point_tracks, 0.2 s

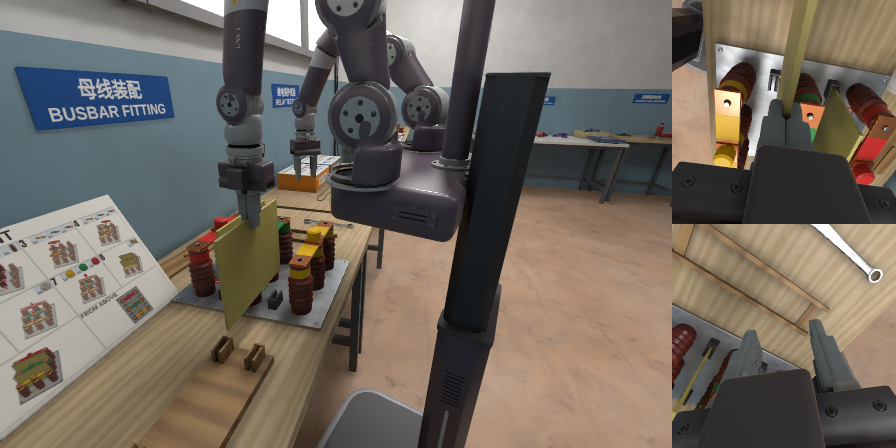R -107 -175 1107, -2 92 39, 87 -17 46, 47. L -173 -6 637, -2 92 38, -97 -12 23, 5. Base. Camera 1351, 1 -92 -39
0: (304.2, 139.1, 1.060)
1: (295.9, 174.8, 1.092)
2: (313.4, 172.8, 1.122)
10: (244.9, 161.6, 0.591)
11: (244.4, 219.6, 0.640)
12: (255.7, 221.0, 0.634)
base: (0.000, 0.000, 0.000)

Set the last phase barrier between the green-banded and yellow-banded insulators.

0: (304.2, 139.1, 1.060)
1: (295.9, 174.8, 1.092)
2: (313.4, 172.8, 1.123)
10: (263.8, 155.7, 0.651)
11: (263.3, 209.1, 0.700)
12: (271.7, 210.1, 0.695)
